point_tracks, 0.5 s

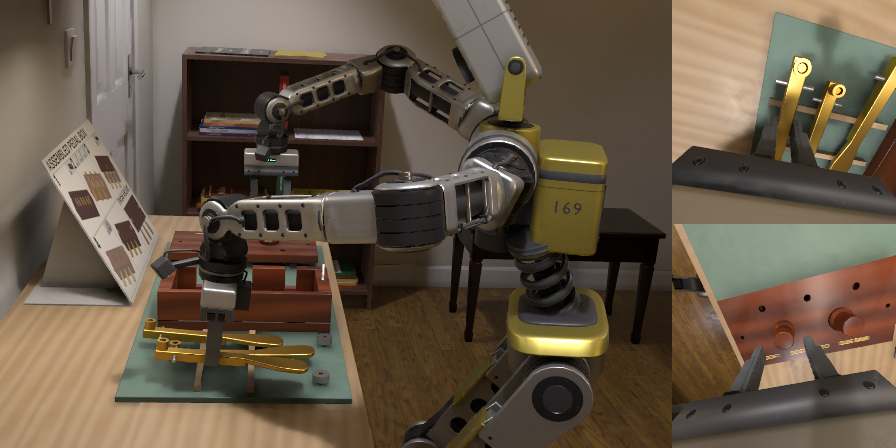R -138 -35 1843, -5 96 29, -100 -2 -9, 54. L -181 189 1287, -14 95 28, -8 -29 95, 18. Base. Camera 614, 5 -96 -28
0: (270.7, 150.2, 1.808)
1: (286.7, 206.8, 1.846)
2: (251.5, 205.9, 1.839)
10: (219.9, 275.6, 1.254)
11: (212.4, 346.8, 1.305)
12: (211.1, 357.8, 1.269)
base: (0.000, 0.000, 0.000)

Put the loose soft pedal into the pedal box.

0: (270.9, 150.1, 1.809)
1: (286.9, 206.7, 1.846)
2: (251.7, 205.8, 1.839)
10: (239.5, 210.7, 1.300)
11: (231.1, 284.9, 1.340)
12: (235.4, 289.4, 1.322)
